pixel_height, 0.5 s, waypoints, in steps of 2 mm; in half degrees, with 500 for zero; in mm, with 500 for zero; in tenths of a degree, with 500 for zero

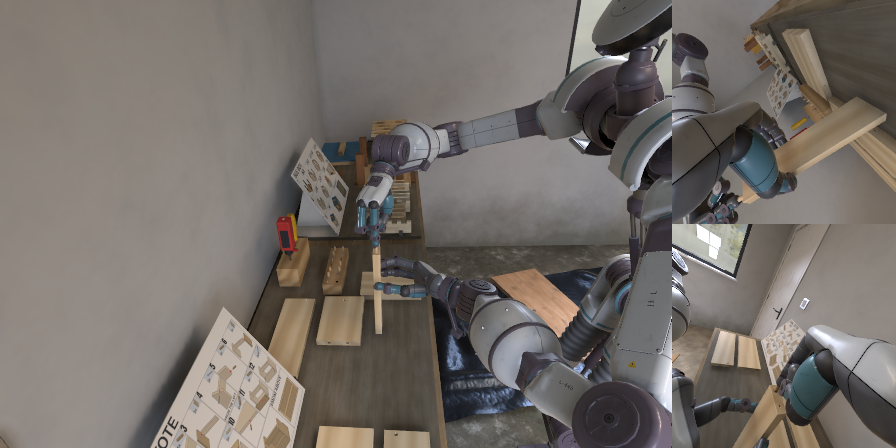R 42 573 916, -10 93 -34, -53 -34 -77, 0, tips 30 54 100, 26 59 153, 8 55 93. L 55 698 924, -99 -3 12, -12 -4 -99, 48, tips 20 -22 153, 29 -91 155, 5 -91 154. Base. Camera 1704, -5 49 87, 100 9 0

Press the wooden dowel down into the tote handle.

R373248552501500500500t500500500i500498500m500500500 L380279501500500500485t506458487i500527493m501515495 B500500500
